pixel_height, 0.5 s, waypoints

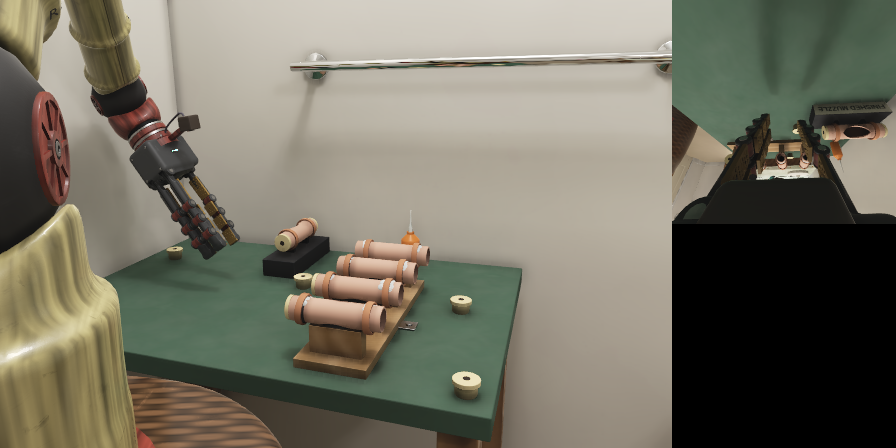R -192 252 884, 56 80 -21, 36 0 93, 44. Camera 336, -1 26 97, 100 2 0

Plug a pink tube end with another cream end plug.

R176222074527499570500
